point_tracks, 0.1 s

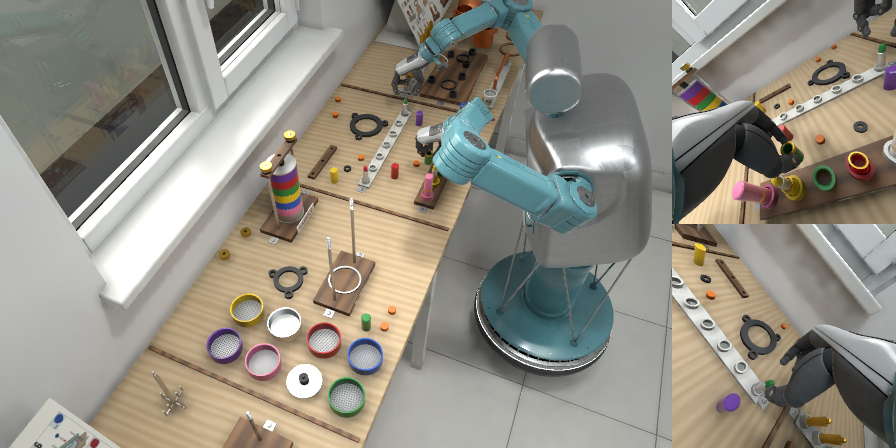R 224 -420 1740, 6 65 76, -98 -10 16, 25, tips 15 19 124, 15 75 125, 6 43 74. L 265 -200 1563, 8 51 86, 98 13 -17, 8, tips 16 -31 124, 15 -62 125, 6 -45 63. Base. Camera 1177, -5 -64 -76
0: (407.1, 57.6, 1.649)
1: (412.7, 91.2, 1.736)
2: (398.4, 90.3, 1.744)
3: (0.015, 0.019, 0.124)
4: (0.015, 0.075, 0.125)
5: (0.006, 0.043, 0.074)
10: (430.8, 125.1, 1.461)
11: (432.9, 153.5, 1.561)
12: (422.9, 152.4, 1.566)
13: (0.016, -0.031, 0.124)
14: (0.015, -0.062, 0.125)
15: (0.006, -0.045, 0.063)
base: (0.000, 0.000, 0.000)

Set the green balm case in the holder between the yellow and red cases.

0: (405.9, 55.8, 1.656)
1: (411.5, 89.2, 1.744)
2: (397.3, 88.4, 1.751)
10: (440.9, 126.3, 1.474)
11: (442.0, 154.5, 1.573)
12: (435.1, 153.3, 1.578)
13: (0.017, -0.045, 0.120)
14: (0.017, -0.049, 0.121)
15: (0.006, -0.044, 0.064)
